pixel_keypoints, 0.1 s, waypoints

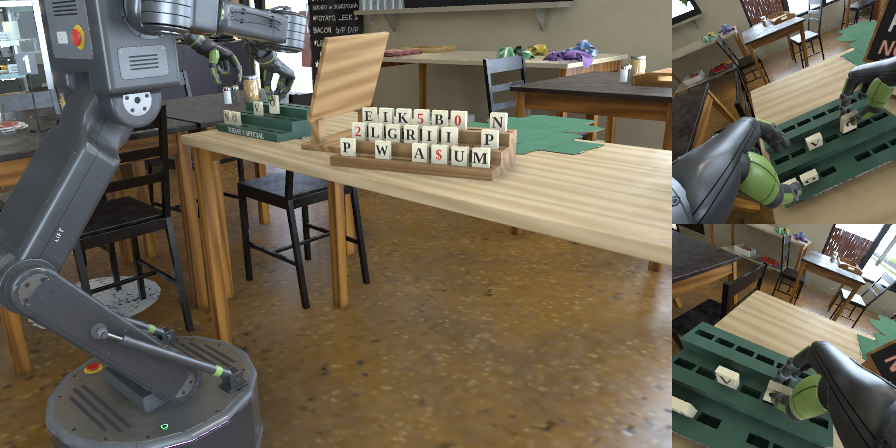R -183 -380 1904, -18 82 55, 76 -23 60, 7, tips 15 34 125, 24 55 126, 7 56 125, -10 42 56, -22 41 51. L -333 -442 1966, 25 97 5, -75 22 -62, 49, tips 15 -15 125, 24 -78 125, 7 -79 125, -10 -40 66, -21 -39 59. Base. Camera 1127, -4 -95 -32

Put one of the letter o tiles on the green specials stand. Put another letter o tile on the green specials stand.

R444253500436310501441309499t503520493i497489496m499491496r500501500l500500500 L382228500381287499402283501t500502499i500500500m500499500r500501499l500500500 B500501500
